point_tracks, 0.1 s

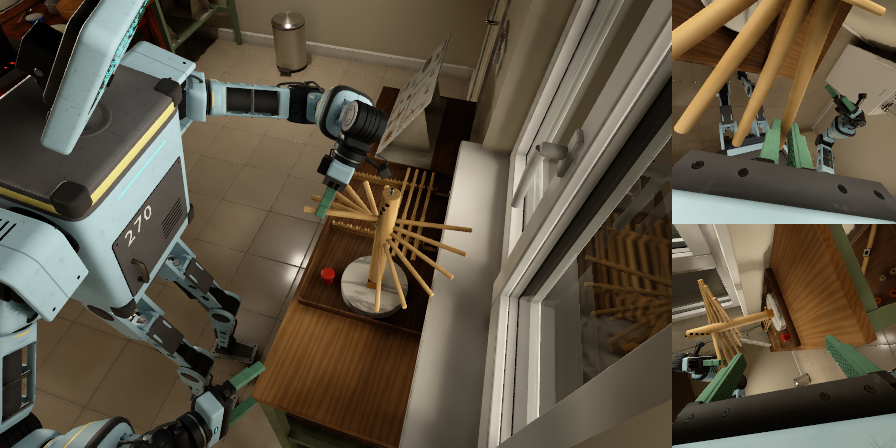R -166 326 838, 63 -30 71, -24 80 55, 110. L -31 -30 905, -42 83 37, -12 36 -93, 12. Base. Camera 1815, -1 -62 -78
0: (200.5, 424.3, 0.752)
1: (256.7, 366.1, 0.802)
2: (248.0, 403.7, 0.874)
10: (344.4, 160.4, 0.860)
11: (319.8, 211.8, 0.890)
12: (322.0, 207.0, 0.920)
base: (0.000, 0.000, 0.000)

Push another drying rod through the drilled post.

0: (200.7, 424.3, 0.752)
1: (256.9, 366.1, 0.802)
2: (248.2, 403.7, 0.874)
10: (343.5, 160.1, 0.861)
11: (319.3, 210.6, 0.896)
12: (320.7, 207.5, 0.915)
